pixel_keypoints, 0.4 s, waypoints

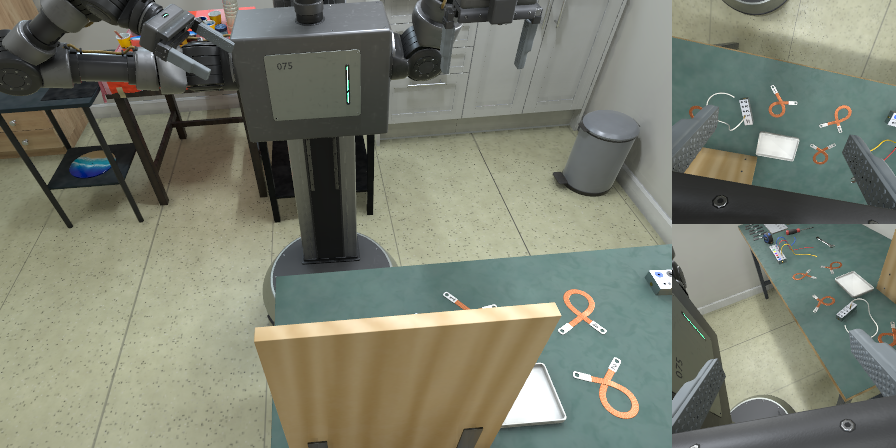R -226 -311 860, 87 46 19, -20 67 -72, 110. L 237 -261 738, 4 70 71, 100 -7 0, 110. Base. Camera 849, -5 -70 -71

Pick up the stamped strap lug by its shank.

R320201499392233499366275499 L658152511685264506604271512 B500500500
